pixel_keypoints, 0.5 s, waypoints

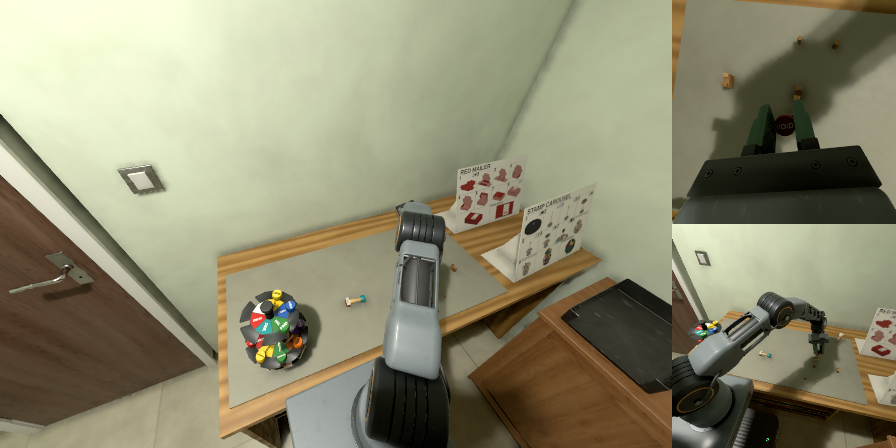R 339 124 873, 42 90 15, -77 43 -47, 24. Base. Camera 764, 0 -75 -66

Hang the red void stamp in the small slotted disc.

R534510380553549397550555405 B500500500
